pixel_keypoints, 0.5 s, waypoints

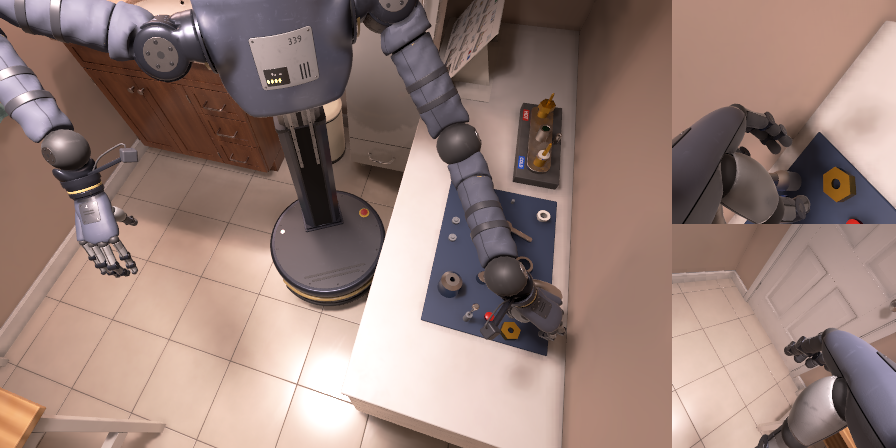R -435 45 807, 8 48 87, 21 85 -49, 96, tips 15 -12 123, 21 106 124, 4 106 125, -13 107 122, -28 104 102. L 428 219 843, 18 34 92, -85 -42 32, 54, tips 15 -12 125, 24 -81 126, 6 -81 125, -10 -40 66, -21 -39 60. Base. Camera 1011, -8 -48 -87

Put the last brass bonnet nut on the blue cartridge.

R260488500t500500500 L693649589662644578695669578t500500500i500500500m500500500l500500500
